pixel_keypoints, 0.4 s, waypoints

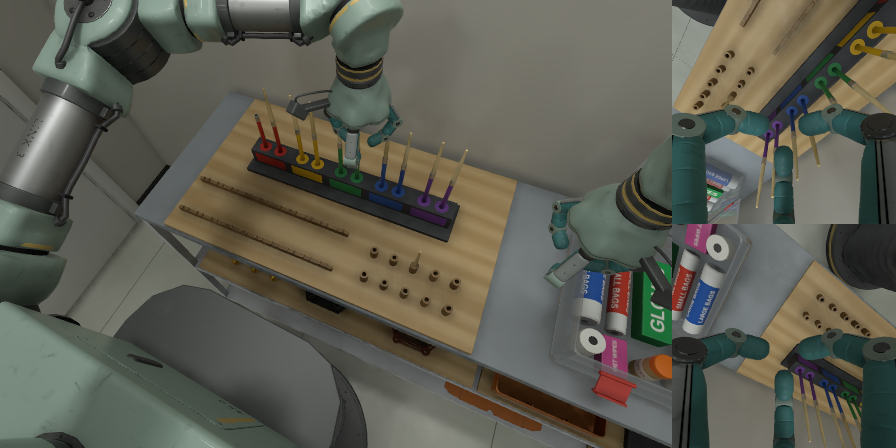R 313 50 496, 3 46 89, -94 -28 18, 29, tips 0 -23 132, 20 11 132, -19 11 132. L 38 -127 608, 5 46 89, -72 -59 35, 30, tips 0 23 132, 20 -12 133, -20 -12 133. Base. Camera 1565, -4 -46 -89

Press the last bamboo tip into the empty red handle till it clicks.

R786492500745561501711547499t500500500i500500500m500500500 L595449571572489561593521556t500500500i500500500m500500500 B500500500
